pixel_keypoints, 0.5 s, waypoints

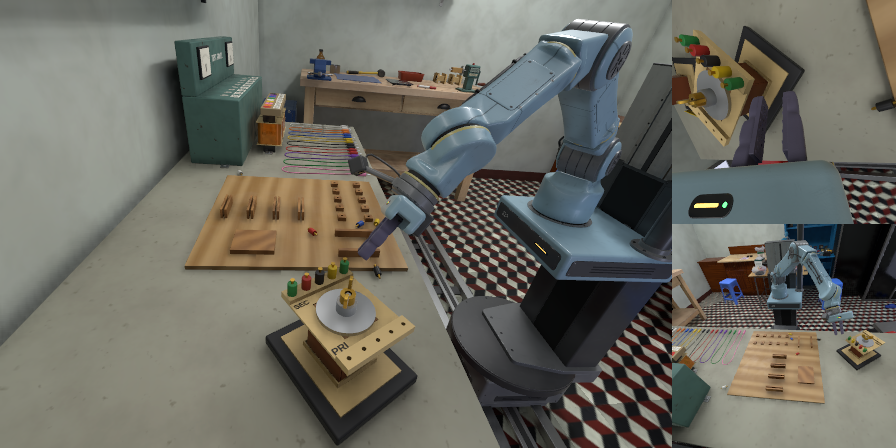R 46 35 477, -64 76 12, 8 -9 99, 17. Base. Camera 377, 9 -86 -51

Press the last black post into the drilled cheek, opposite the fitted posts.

R567435592538540637553538606
